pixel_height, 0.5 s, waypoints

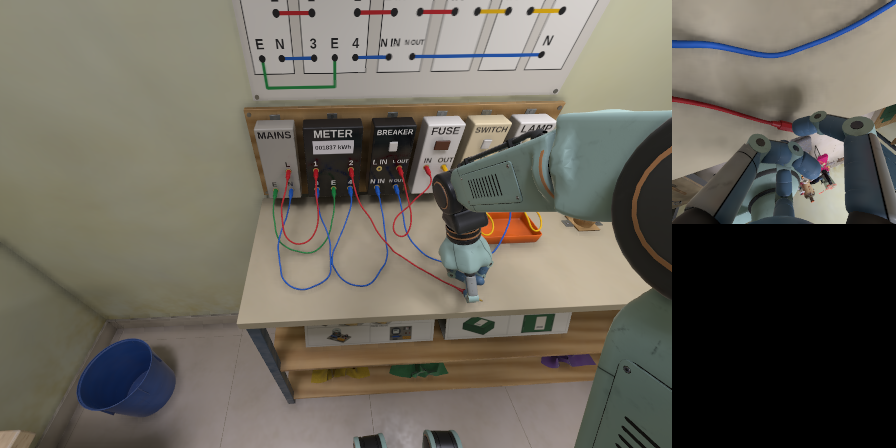R 282 519 309, 28 94 -20, 76 -35 -55, 28, tips 0 28 103, 16 9 132, -16 9 132. Base. Camera 535, 0 72 70, 100 0 0

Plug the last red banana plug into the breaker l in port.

R462292000501500500501t500500498i500500500m500501500 B500500500
